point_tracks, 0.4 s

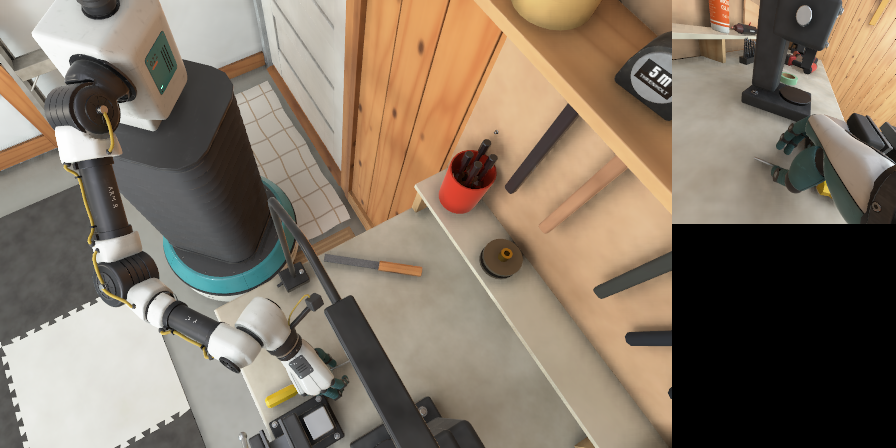R 1 312 924, 42 33 85, 44 75 -50, 25, tips 15 27 124, 24 66 125, 6 66 125, -10 40 66, -21 39 60. Camera 1000, 0 -39 -92
0: (308.5, 368.6, 0.822)
1: (330.8, 361.7, 0.935)
2: (340.0, 381.0, 0.913)
3: (0.015, 0.027, 0.124)
4: (0.024, 0.066, 0.125)
5: (0.006, 0.066, 0.125)
6: (-0.010, 0.040, 0.066)
7: (-0.021, 0.039, 0.060)

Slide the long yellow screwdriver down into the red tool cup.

0: (309.0, 368.8, 0.831)
1: (331.1, 361.8, 0.944)
2: (340.3, 380.9, 0.921)
4: (0.023, 0.067, 0.125)
